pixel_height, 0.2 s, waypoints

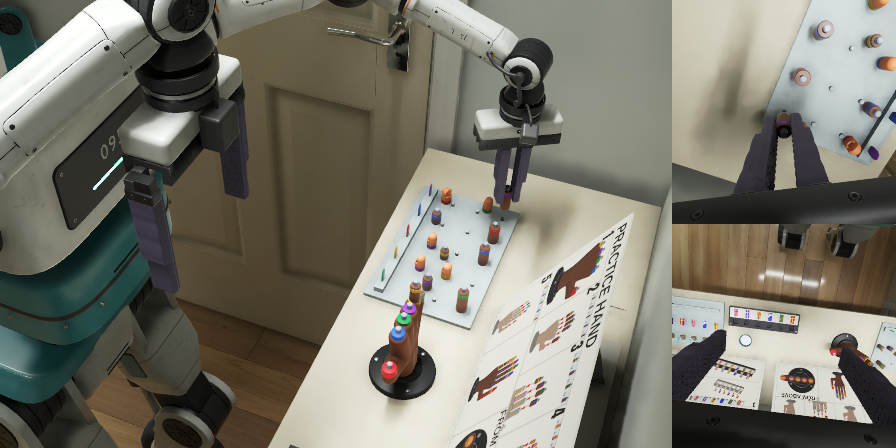R -134 617 617, 0 100 0, 40 0 92, 128. L 281 1022 1104, 1 100 0, -99 1 -12, 16. Base. Camera 1094, 0 70 71, 100 1 0

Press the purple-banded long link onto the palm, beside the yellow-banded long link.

R201229477 L505182107501503500485
